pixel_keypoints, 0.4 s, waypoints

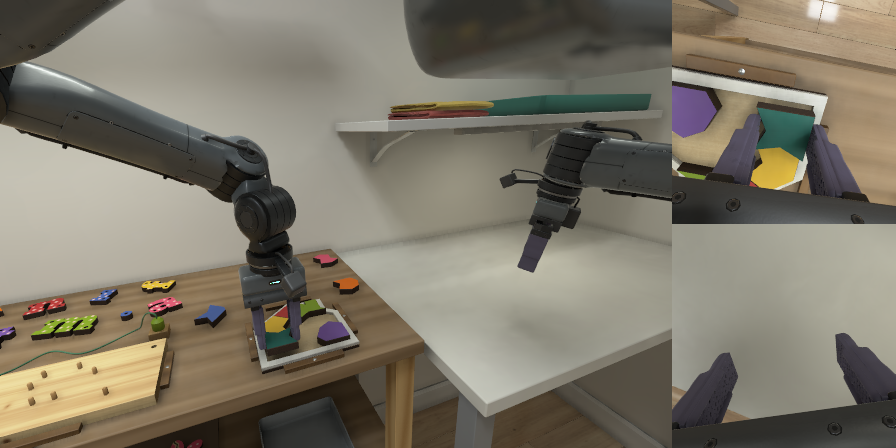R 393 63 653, -13 91 40, 57 -26 78, 94. L -95 182 532, 4 95 31, -94 14 -32, 45. Base. Camera 365, -4 -96 -29

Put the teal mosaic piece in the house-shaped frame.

R715462500 L435575505426679508459666502 B500500500
